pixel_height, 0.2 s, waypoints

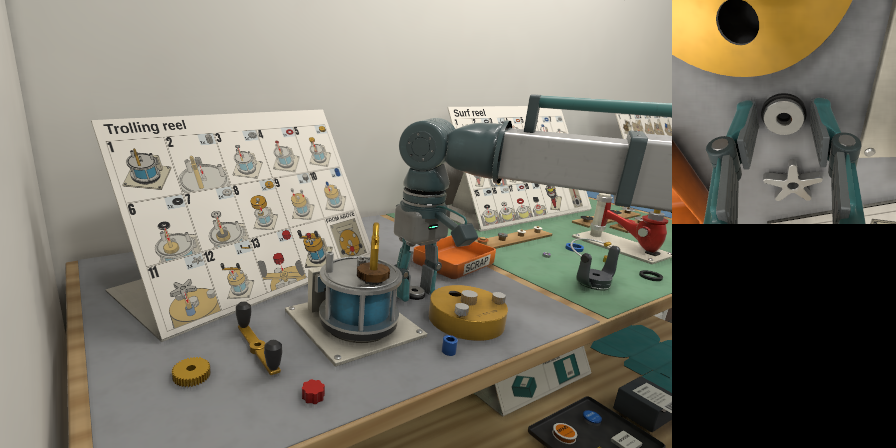R 137 322 652, 0 100 0, -87 0 -50, 40. Base. Camera 336, 1 32 95, 100 -3 0

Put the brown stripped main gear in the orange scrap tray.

R415280025
